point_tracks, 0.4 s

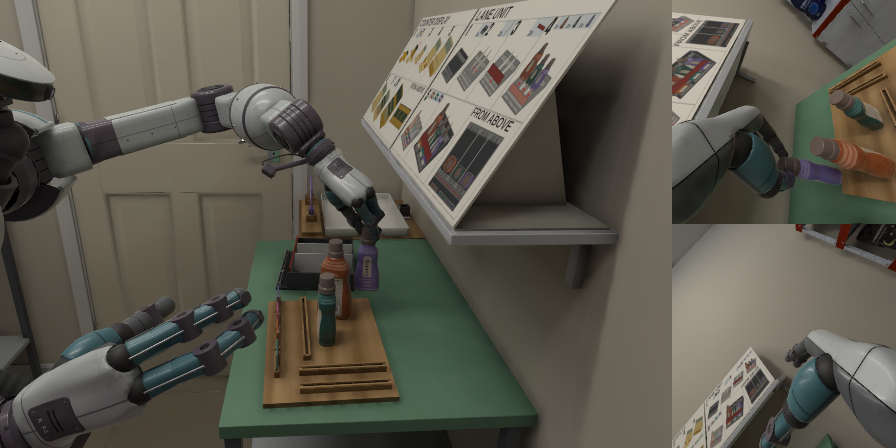R -141 87 484, 58 -44 69, 73 -11 -68, 119, tips 21 -14 152, 30 130 154, 6 130 155. L 64 12 974, 39 74 54, -61 -23 76, 11, tips 21 -36 153, 24 -79 155, 9 -56 79. Camera 548, 2 -93 -36
0: (82.4, 389.8, 0.402)
1: (161.0, 308.4, 0.532)
2: (235.0, 310.3, 0.437)
3: (0.021, -0.014, 0.152)
4: (0.030, 0.130, 0.154)
5: (0.006, 0.130, 0.155)
10: (344.0, 182.0, 0.909)
11: (361.8, 227.1, 0.986)
12: (372.0, 230.8, 0.962)
13: (0.021, -0.036, 0.153)
14: (0.024, -0.079, 0.155)
15: (0.009, -0.056, 0.079)

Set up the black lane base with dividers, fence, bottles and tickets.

0: (82.1, 389.8, 0.401)
1: (160.8, 308.4, 0.531)
2: (234.8, 310.2, 0.437)
10: (330.1, 169.0, 0.946)
11: (354.1, 216.9, 1.004)
12: (357.6, 219.5, 0.986)
13: (0.024, -0.052, 0.148)
14: (0.025, -0.064, 0.151)
